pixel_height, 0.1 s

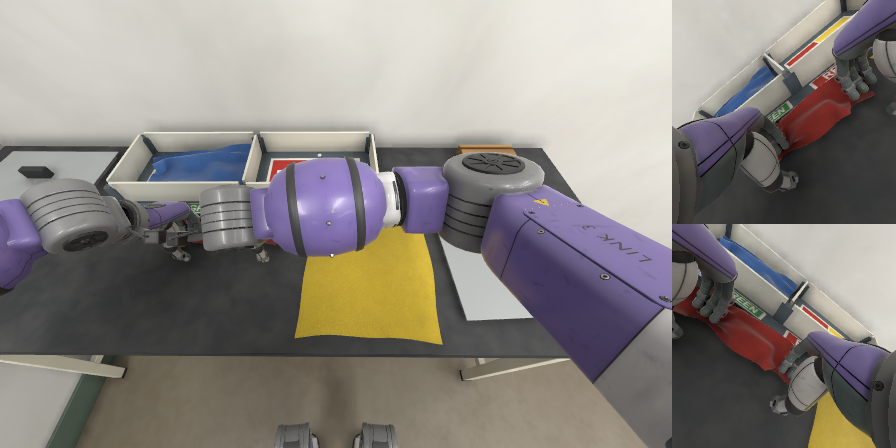R -140 448 267, 1 100 -9, -4 9 99, 38, tips 15 20 124, 21 73 125, 4 73 125, -12 74 122. L -293 447 269, -1 99 -10, -5 -10 -99, 37, tips 15 -20 124, 21 -73 125, 4 -72 125, -12 -73 122. Base. Head 0 54. Camera 471, 0 81 58, 100 0 0

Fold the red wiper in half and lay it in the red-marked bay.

R266245021500500500500t500500500i500500500m500501500r500500500 L190244022500500500501t500500500i500500500m499499501r500500500 B500500500
